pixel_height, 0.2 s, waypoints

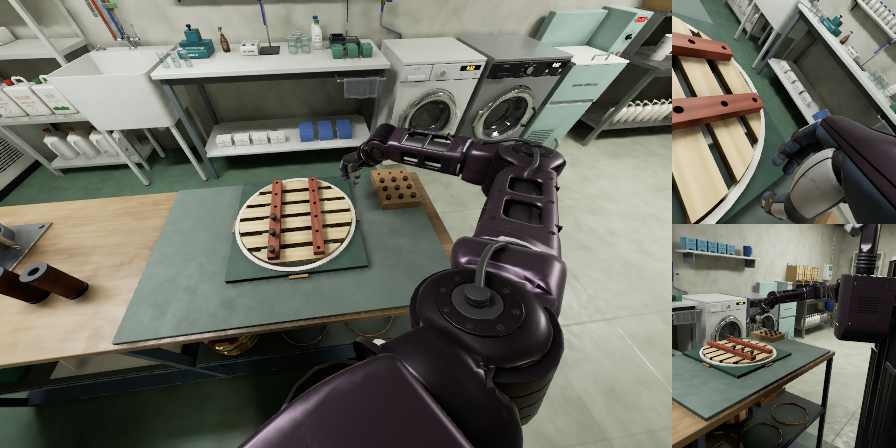R 44 461 538, -1 100 0, -55 -1 84, 25, tips 13 20 104, 20 58 105, 5 58 105, -8 34 56, -18 32 50. Base. Head -38 52. Camera 570, 0 78 62, 100 0 0

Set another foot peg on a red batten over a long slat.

R365174108500513499501t500499500i500500500m500500500r500500500l501500500 B500500500
